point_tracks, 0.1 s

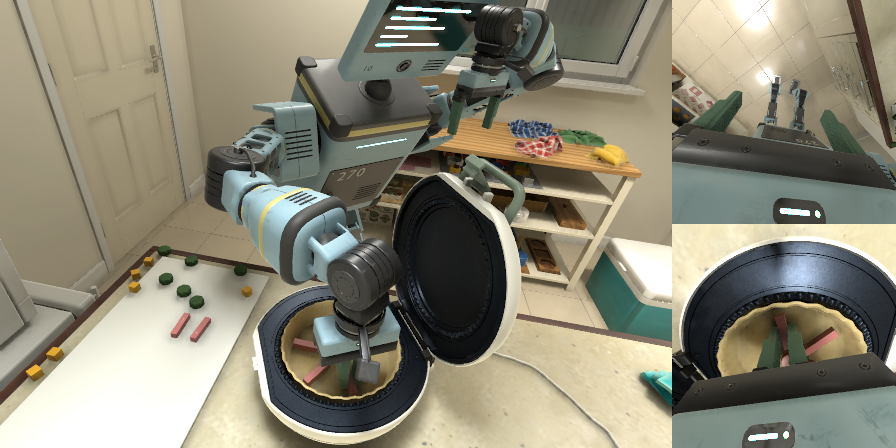R 21 235 571, -7 84 54, -95 11 -29, 11. L 314 -229 868, -7 83 55, -85 24 -48, 110. Base. Camera 571, 7 -83 -55
0: (356.4, 321.8, 0.506)
1: (358.3, 373.7, 0.576)
2: (339.1, 378.4, 0.567)
10: (484.6, 70.4, 0.803)
11: (450.2, 128.2, 0.837)
12: (487.7, 121.8, 0.899)
base: (0.000, 0.000, 0.000)

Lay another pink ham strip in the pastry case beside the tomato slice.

0: (356.3, 322.4, 0.506)
1: (362.8, 373.0, 0.578)
2: (334.4, 380.0, 0.565)
10: (484.6, 70.5, 0.802)
11: (450.2, 128.2, 0.837)
12: (487.7, 121.9, 0.899)
